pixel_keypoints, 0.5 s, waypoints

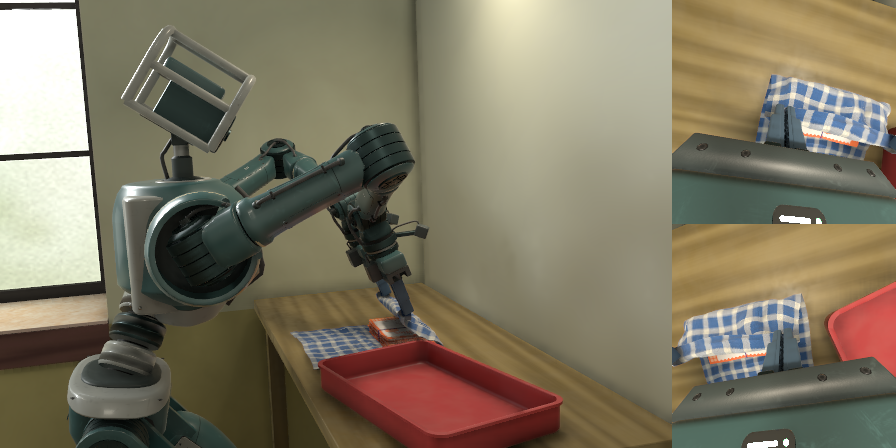R 138 164 1442, 38 90 21, 21 14 -97, 2. L 108 144 1621, 40 90 19, 21 11 -97, 3. Base. Camera 460, -5 -99 -13

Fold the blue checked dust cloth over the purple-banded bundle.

R535579496554654505561665486 L515553504539628496533621512 B500500500
